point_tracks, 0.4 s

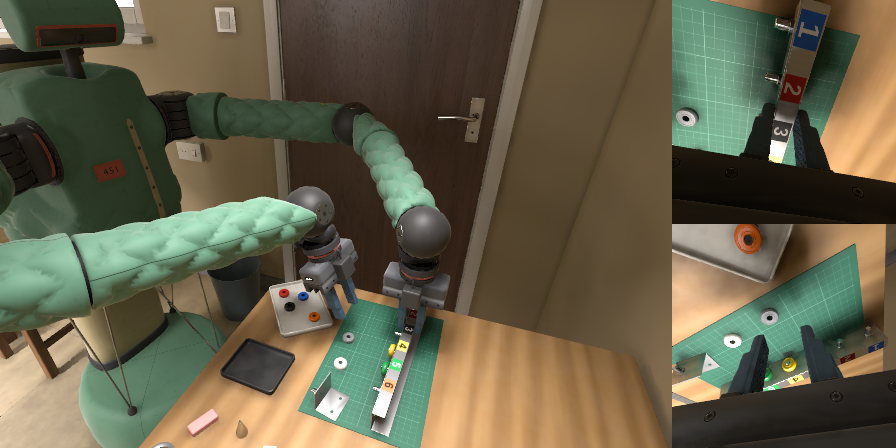R 18 158 738, 31 86 41, 56 -51 65, 35. L 145 194 738, 0 87 50, 92 20 -33, 21. Camera 580, 0 -87 -50
0: (324.4, 253.2, 0.690)
1: (336.5, 313.6, 0.721)
2: (351.8, 295.2, 0.756)
10: (416.3, 273.5, 0.678)
11: (419.9, 325.8, 0.731)
12: (399.2, 319.9, 0.745)

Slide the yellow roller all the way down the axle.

0: (327.8, 271.4, 0.692)
1: (354.7, 331.9, 0.700)
2: (366.3, 312.1, 0.741)
10: (415.5, 277.7, 0.682)
11: (414.1, 328.0, 0.739)
12: (403.7, 325.1, 0.746)
